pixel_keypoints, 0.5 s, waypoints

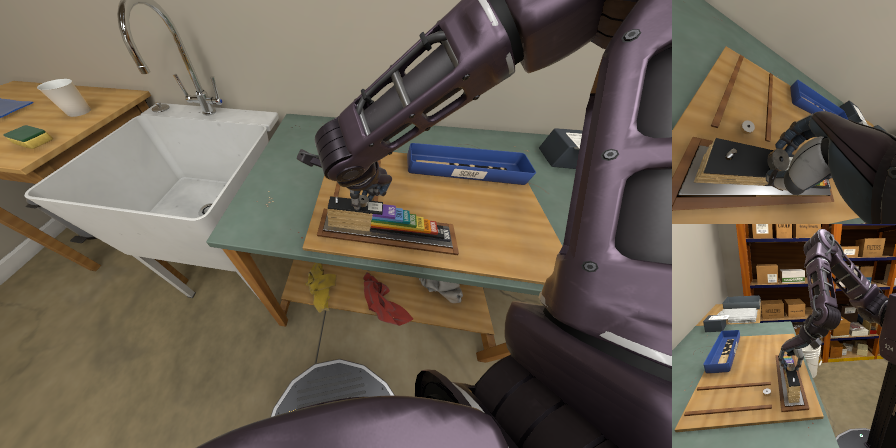R 57 -51 480, 0 62 78, 59 -63 50, 26, tips 13 20 104, 20 59 105, 5 58 105, -8 36 47, -18 35 43. Base. Camera 1304, 0 -62 -78

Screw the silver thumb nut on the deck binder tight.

R532390500532475494519452507t500499500i500500500m500502500r500500504l500499503 B500500500
